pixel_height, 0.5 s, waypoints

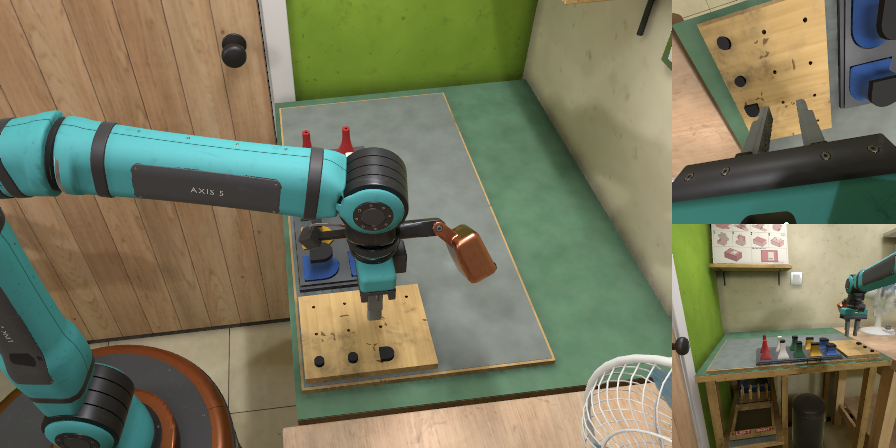R 25 735 567, 0 100 2, -10 -2 99, 32. Base. Camera 823, -3 71 70, 100 4 0

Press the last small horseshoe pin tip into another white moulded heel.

R385343059499500500500 B500500500
